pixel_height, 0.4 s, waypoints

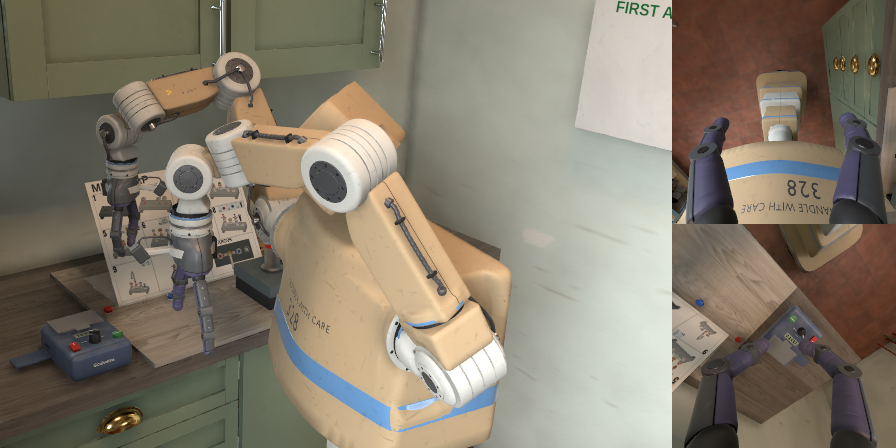R -385 608 1423, 0 100 0, -11 0 -99, 34, tips 0 -26 146, 0 25 146. L -183 558 1022, 0 100 0, -47 0 88, 126, tips 0 75 146, 0 -74 147. Base. Camera 864, 2 35 93, 100 -6 0

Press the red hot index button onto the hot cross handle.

R125244256500500500501t500500500i500500500 L191322307 B532511500
